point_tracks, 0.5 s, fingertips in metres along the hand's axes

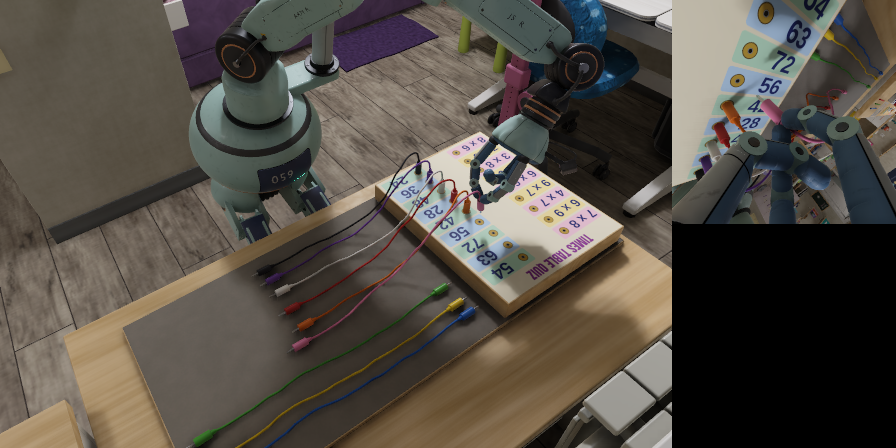R 262 -51 930, -49 81 32, -68 -12 -73, 14, tips 0 28 101, 8 2 144, -8 2 144. Base. Camera 780, -7 -69 -72
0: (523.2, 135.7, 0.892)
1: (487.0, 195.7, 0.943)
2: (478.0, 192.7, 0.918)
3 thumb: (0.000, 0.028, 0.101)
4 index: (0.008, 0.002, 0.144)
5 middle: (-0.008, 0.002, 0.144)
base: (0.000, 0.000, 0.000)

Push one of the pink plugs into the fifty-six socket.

0: (532.1, 141.6, 0.924)
1: (490.5, 197.4, 0.958)
2: (486.4, 194.4, 0.943)
4 index: (-0.005, 0.001, 0.138)
5 middle: (0.005, 0.000, 0.137)
